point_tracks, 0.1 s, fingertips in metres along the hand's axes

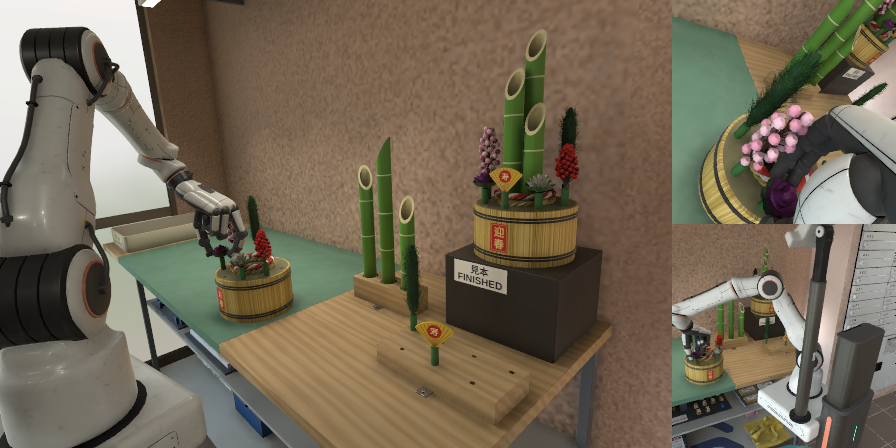R -307 68 1074, 4 98 19, 99 -1 -15, 43, tips 22 34 176, 34 98 177, 9 99 178, -14 60 82, -31 59 74. Base. Camera 461, -7 -97 -23
0: (215.6, 204.1, 1.051)
1: (209.0, 248.6, 1.078)
2: (231.1, 248.5, 1.069)
3 thumb: (0.022, 0.034, 0.176)
4 index: (0.034, 0.098, 0.177)
5 middle: (0.009, 0.099, 0.178)
6 ring: (-0.014, 0.060, 0.082)
7 little: (-0.031, 0.059, 0.074)
base: (0.000, 0.000, 0.000)

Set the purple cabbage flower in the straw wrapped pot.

0: (215.6, 204.1, 1.051)
1: (207.1, 248.6, 1.079)
2: (233.2, 248.5, 1.068)
3 thumb: (0.022, 0.027, 0.176)
4 index: (0.034, 0.105, 0.177)
5 middle: (0.009, 0.106, 0.178)
6 ring: (-0.014, 0.059, 0.084)
7 little: (-0.030, 0.058, 0.077)
